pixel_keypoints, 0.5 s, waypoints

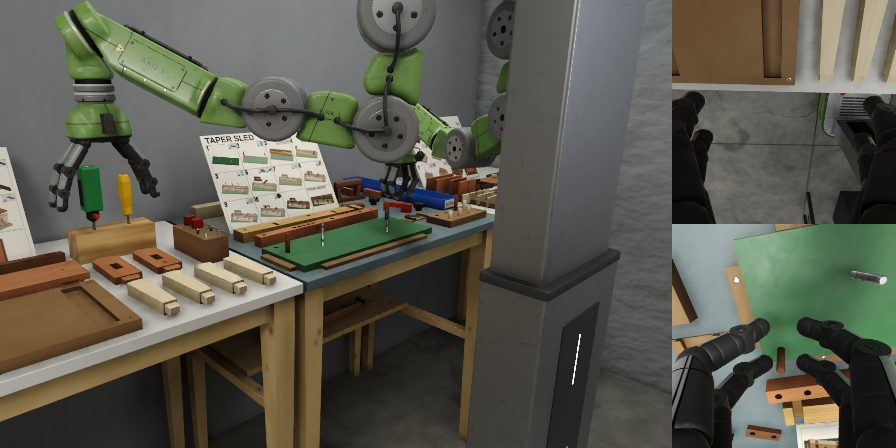R 184 -86 1523, -2 96 27, -81 14 -57, 22, tips 18 -19 147, 18 19 146, -18 19 147, -18 -19 147. L -381 -49 863, -1 96 27, 73 -18 66, 126, tips 18 74 147, 18 -74 147, -18 -74 147, -18 74 147. Base. Camera 436, 1 -96 -27

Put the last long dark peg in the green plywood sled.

R606386578611442575597444578t500500500i500500500m500500500r500500500 L263346501
